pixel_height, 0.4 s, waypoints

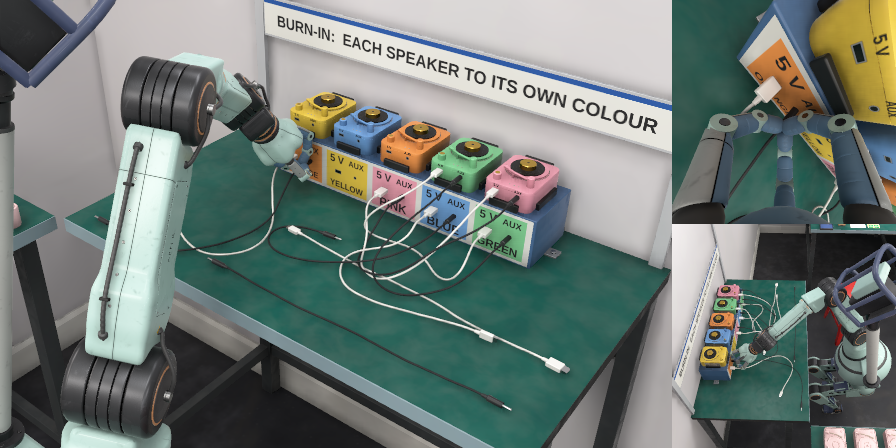R -58 780 1407, 42 76 49, 90 -31 -30, 0, tips 0 -9 133, 6 3 131, -7 5 134. Base. Camera 828, 0 54 84, 100 -1 0

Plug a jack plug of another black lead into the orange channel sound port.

R302167046500500500500t500502498i501501500m501498497 B500500500
